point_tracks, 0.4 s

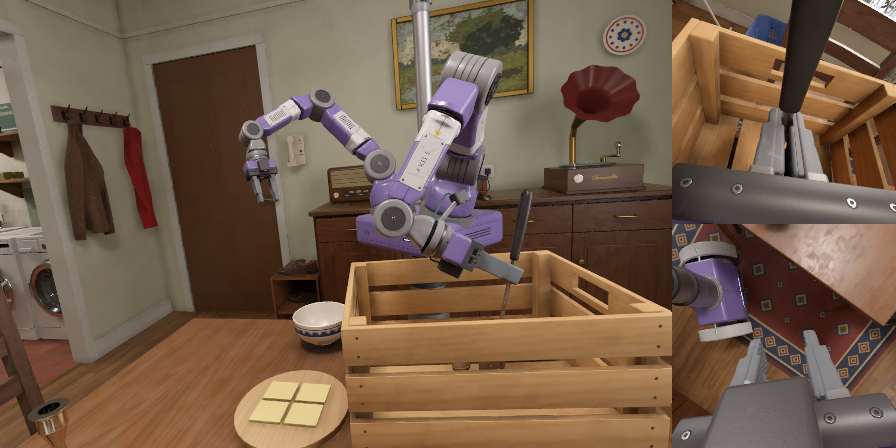R -215 -81 1083, 28 95 -15, -84 17 -51, 40. L 302 85 590, 90 42 -11, -13 3 -99, 8. Camera 418, -9 -98 -17
0: (257.8, 162.6, 1.102)
1: (276.0, 196.2, 1.098)
2: (258.1, 198.7, 1.068)
10: (444.9, 243.0, 0.602)
11: (513.2, 273.9, 0.576)
12: (507.0, 271.1, 0.604)

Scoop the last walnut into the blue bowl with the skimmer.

0: (257.7, 162.6, 1.102)
1: (276.0, 196.2, 1.099)
2: (258.0, 198.7, 1.068)
10: (437.6, 242.7, 0.610)
11: (503.9, 272.8, 0.587)
12: (499.8, 270.8, 0.607)
